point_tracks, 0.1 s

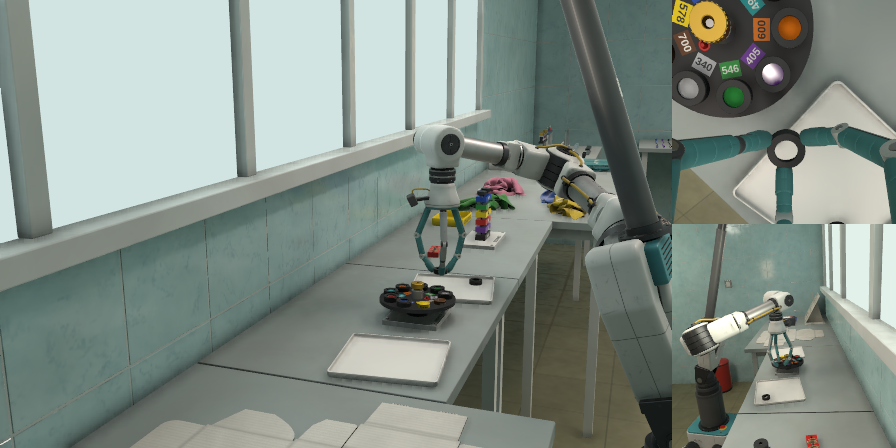R 243 103 1666, 2 98 22, 5 -22 97, 26, tips 0 -18 199, 18 11 199, -17 10 199. Base. Camera 1361, -2 -98 -21
0: (440.7, 216.8, 1.639)
1: (441.0, 270.4, 1.643)
2: (439.1, 264.8, 1.688)
3: (0.000, -0.018, 0.199)
4: (0.018, 0.011, 0.199)
5: (-0.017, 0.010, 0.199)
base: (0.000, 0.000, 0.000)

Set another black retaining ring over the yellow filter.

0: (435.3, 215.4, 1.581)
1: (433.8, 270.1, 1.590)
2: (435.7, 266.4, 1.620)
3: (0.000, -0.003, 0.193)
4: (-0.002, -0.001, 0.191)
5: (0.005, -0.003, 0.190)
